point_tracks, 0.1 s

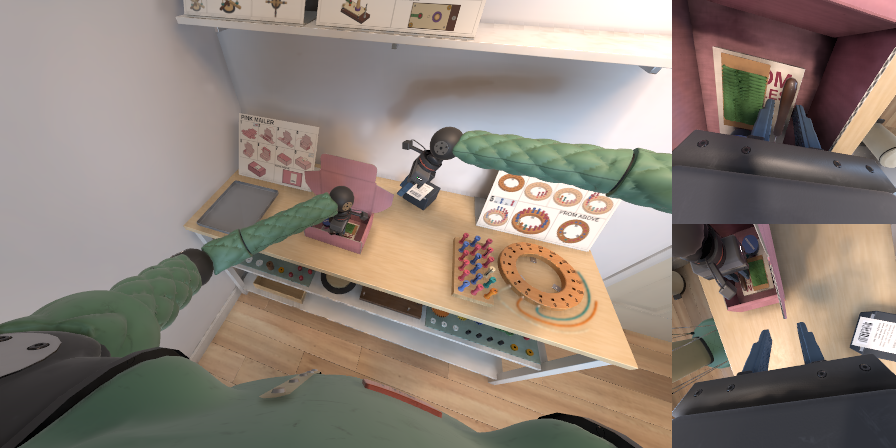R 234 -125 815, -36 48 80, 38 -71 59, 37. L 19 45 956, 0 63 77, -37 72 -59, 27. Head 8 50. Camera 800, 0 -63 -78
0: (424.6, 164.2, 0.719)
1: (399.9, 192.6, 0.798)
2: (403.4, 182.6, 0.832)
10: (340.1, 214.7, 0.863)
11: (337.6, 238.2, 0.943)
12: (341.8, 229.7, 0.970)
head: (0.138, 0.878)

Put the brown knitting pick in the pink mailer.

0: (426.1, 167.6, 0.725)
1: (399.9, 194.4, 0.804)
2: (403.2, 184.4, 0.837)
10: (336.0, 204.1, 0.829)
11: (333.5, 230.1, 0.906)
12: (338.5, 220.3, 0.938)
